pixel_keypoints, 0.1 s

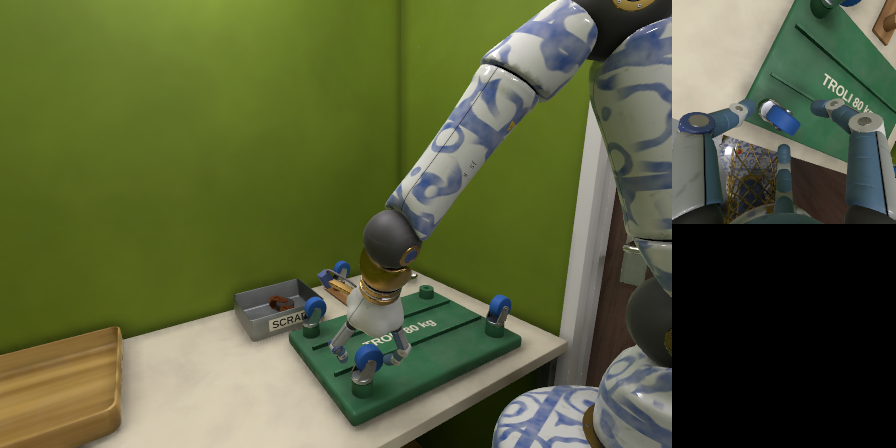R 51 209 616, -8 76 65, 87 -27 42, 70, tips 0 -44 147, 37 21 146, -37 21 147. Base. Camera 486, -4 -97 -25

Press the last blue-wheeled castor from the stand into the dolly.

R540579522502664513553628527t500491500i509505500m492505500 B500500500
